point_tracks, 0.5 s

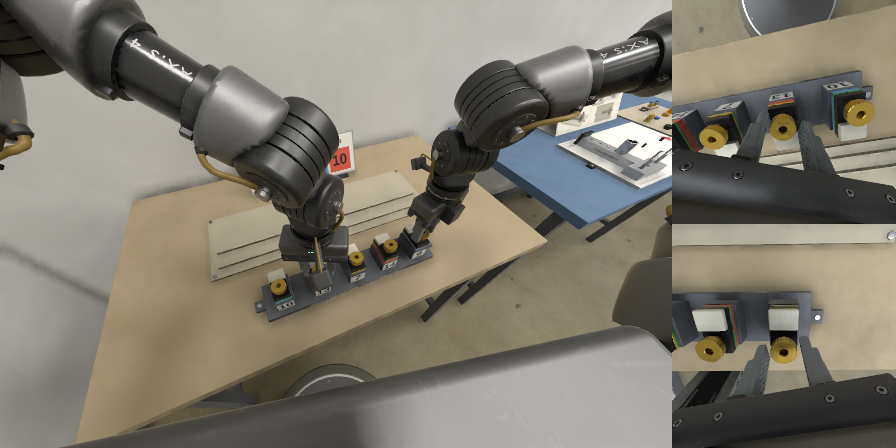R 202 18 517, 0 64 77, 82 -44 36, 37. L -35 94 456, 0 63 77, -100 -3 2, 37. Base. Head -10 50. Camera 1362, 0 -64 -77
0: (441.5, 192.0, 0.425)
1: (413.7, 236.3, 0.507)
2: (430.5, 225.1, 0.528)
10: (313.2, 234.3, 0.363)
11: (303.7, 268.9, 0.456)
12: (331.7, 269.7, 0.455)
base: (0.000, 0.000, 0.000)
head: (-0.173, 0.881)

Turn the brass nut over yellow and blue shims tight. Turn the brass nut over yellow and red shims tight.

0: (441.2, 192.3, 0.426)
1: (421.5, 240.4, 0.501)
2: (422.7, 221.6, 0.536)
10: (313.5, 234.0, 0.362)
11: (305.8, 276.9, 0.444)
12: (329.2, 261.8, 0.466)
head: (-0.175, 0.881)
